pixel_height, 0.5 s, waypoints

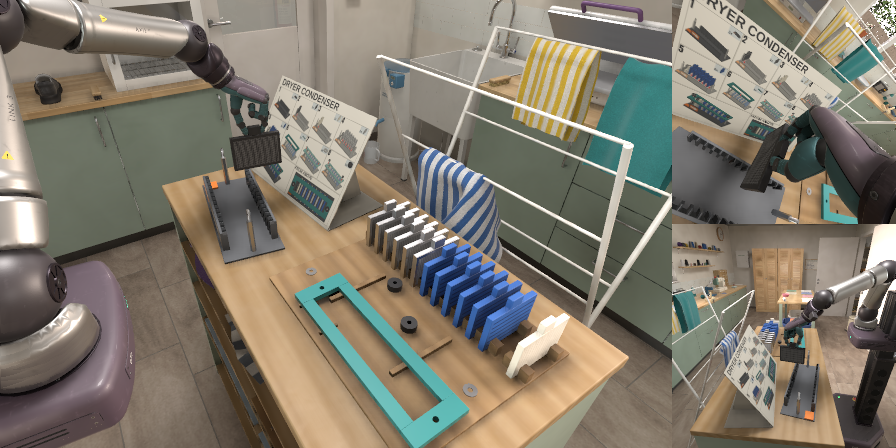R -195 399 930, 0 100 -1, 91 0 41, 14, tips 17 26 124, 15 66 125, 6 45 63, -10 43 56, -22 42 51. Base. Camera 639, 0 59 81, 100 0 0

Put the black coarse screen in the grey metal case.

R214112239500504500486t502519495i503481494m500500500r500499500l500500500 B500500500
